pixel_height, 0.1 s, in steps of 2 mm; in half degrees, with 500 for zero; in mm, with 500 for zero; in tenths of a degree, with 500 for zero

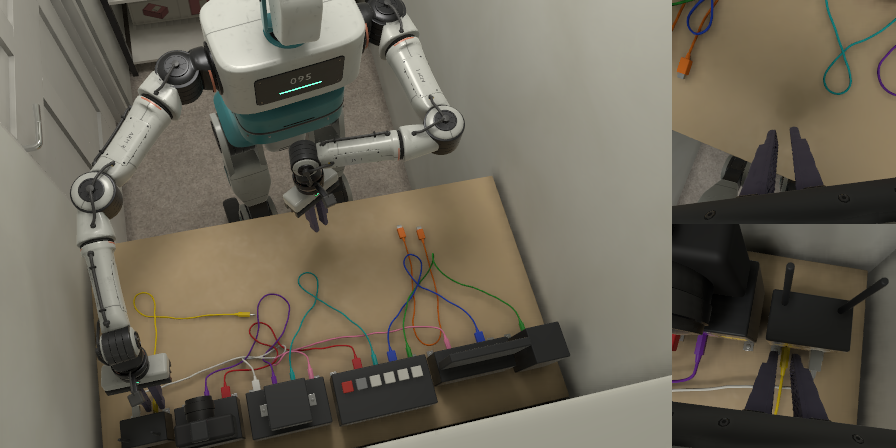R -326 1386 120, 7 94 -32, -98 0 -22, 18. L 32 1360 549, 15 97 -17, -73 -1 -68, 18. Base. Camera 2255, 5 93 37, 100 -5 0

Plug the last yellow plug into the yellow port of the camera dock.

R154403435500500500482 L318222447
